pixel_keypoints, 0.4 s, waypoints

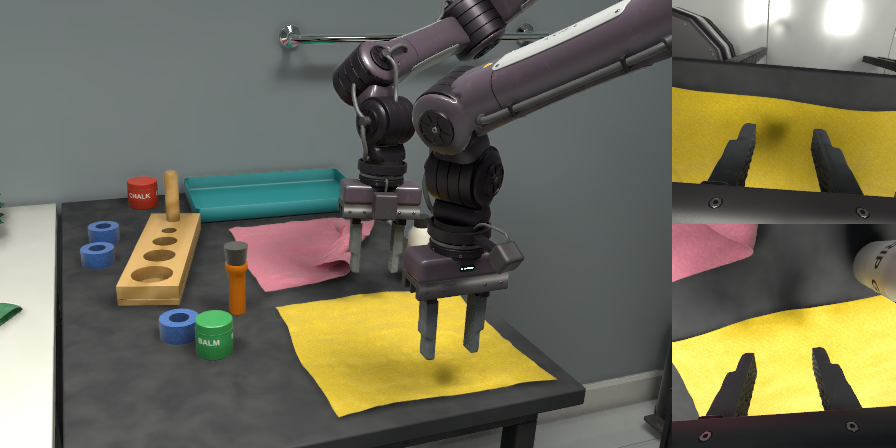R 56 57 1065, -7 96 27, 99 2 16, 46. L 133 140 854, -2 94 35, -95 10 -31, 46. Base. Camera 487, 2 -94 -35

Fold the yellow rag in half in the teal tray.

R540444491516563495557556504 L620535500 B500500500
